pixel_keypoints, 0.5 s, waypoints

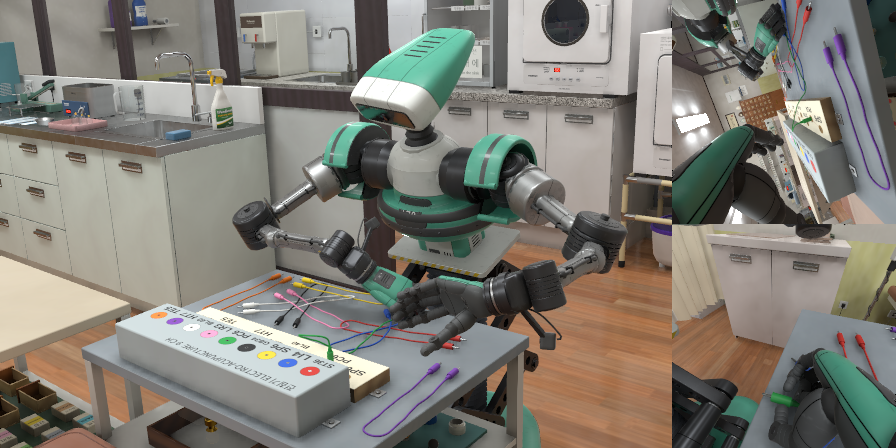R 166 188 1719, 40 67 62, 75 15 -64, 8, tips 18 31 107, 18 64 108, 7 44 74, -10 40 66, -21 39 60. L 126 177 1257, -85 52 -8, 24 26 -93, 96, tips 15 12 123, 21 -106 124, 4 -106 125, -13 -107 122, -28 -104 102. Base. Camera 676, -5 -96 -28

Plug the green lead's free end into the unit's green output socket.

R555580502568629503581634500t500499500i500500500m500500500r500500500l500500500 L639604500 B500500500
